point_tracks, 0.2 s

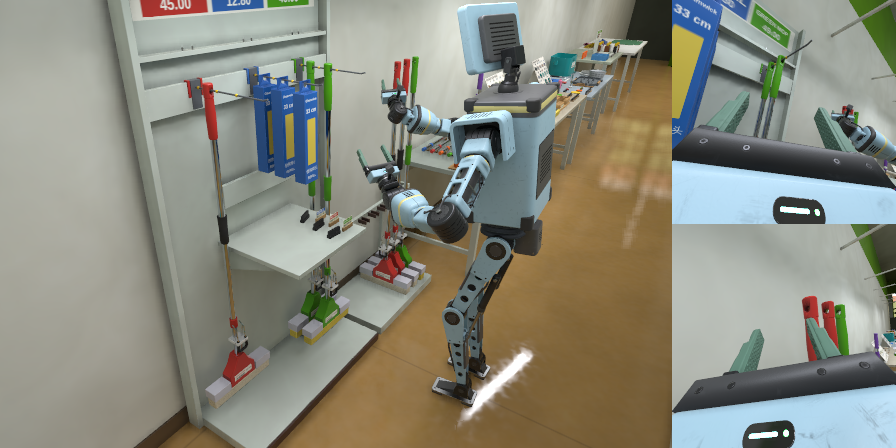R 258 -673 2291, -9 -84 53, 100 -10 1, 60. L 131 -269 1777, -37 -86 34, 89 -22 40, 92. Base. Camera 961, 0 -89 -46
0: (393.3, 98.8, 2.227)
1: (381.0, 81.8, 2.290)
2: (397.9, 80.2, 2.291)
10: (383.9, 176.9, 1.736)
11: (383.5, 147.4, 1.799)
12: (357.4, 152.3, 1.754)
base: (0.000, 0.000, 0.000)

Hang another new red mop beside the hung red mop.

0: (391.5, 99.9, 2.263)
1: (383.1, 81.3, 2.325)
2: (399.9, 80.9, 2.316)
